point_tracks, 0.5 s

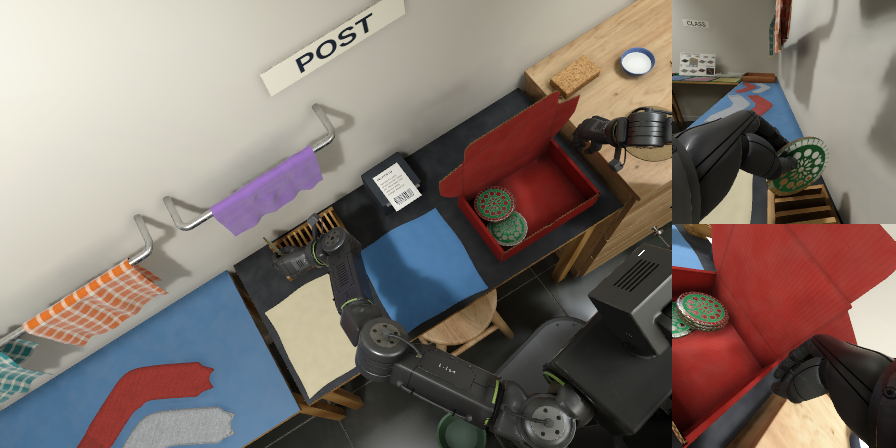R 582 -177 1409, 19 33 92, -73 -58 36, 4, tips 13 31 105, 18 47 105, 3 48 106, -11 48 102, -23 50 92. L -139 73 1484, -42 -16 89, 74 -63 24, 1, tips 14 -31 104, 17 -45 105, 4 -43 105, -10 -42 101, -23 -42 91. Base. Camera 1502, -19 -34 -92
0: (593.9, 122.5, 1.298)
1: (588.0, 150.3, 1.405)
2: (578.9, 144.8, 1.414)
3: (0.013, 0.031, 0.105)
4: (0.018, 0.047, 0.105)
5: (0.003, 0.048, 0.106)
6: (-0.011, 0.048, 0.102)
7: (-0.023, 0.050, 0.092)
10: (296.3, 263.4, 1.376)
11: (281.8, 250.0, 1.486)
12: (275.5, 255.3, 1.481)
13: (0.014, -0.031, 0.104)
14: (0.017, -0.045, 0.105)
15: (0.004, -0.043, 0.105)
16: (-0.010, -0.042, 0.101)
17: (-0.023, -0.042, 0.091)
base: (0.000, 0.000, 0.000)

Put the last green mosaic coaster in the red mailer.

0: (594.0, 122.6, 1.298)
1: (588.0, 150.4, 1.404)
2: (579.0, 144.9, 1.413)
4: (0.018, 0.047, 0.106)
6: (-0.011, 0.049, 0.102)
7: (-0.023, 0.051, 0.092)
10: (336.9, 272.9, 1.323)
11: (322.6, 254.5, 1.433)
12: (317.4, 261.2, 1.433)
13: (0.015, -0.048, 0.097)
14: (0.016, -0.035, 0.101)
15: (0.004, -0.038, 0.102)
16: (-0.010, -0.043, 0.101)
17: (-0.023, -0.043, 0.091)
